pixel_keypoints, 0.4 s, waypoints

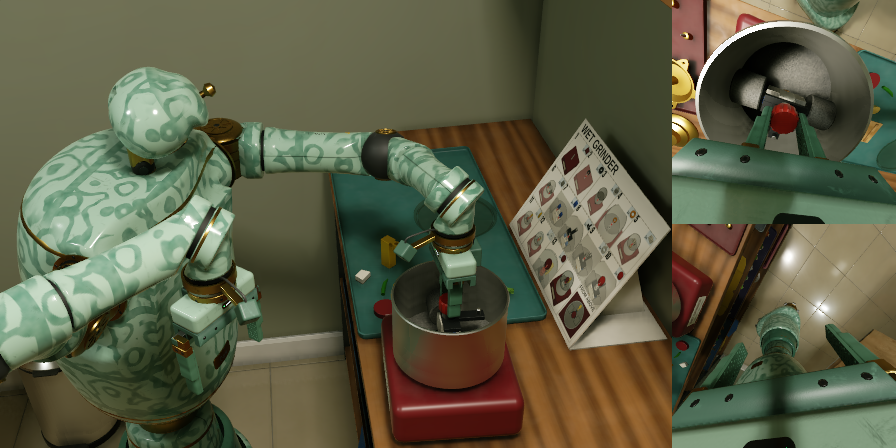R -150 182 1097, 7 82 56, -60 49 -64, 110. L 190 129 1339, 5 82 57, -16 -55 82, 34. Base. Camera 1091, -6 -82 -57

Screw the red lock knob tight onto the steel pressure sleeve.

R376595500 L614528500621605493604624507 B500500500
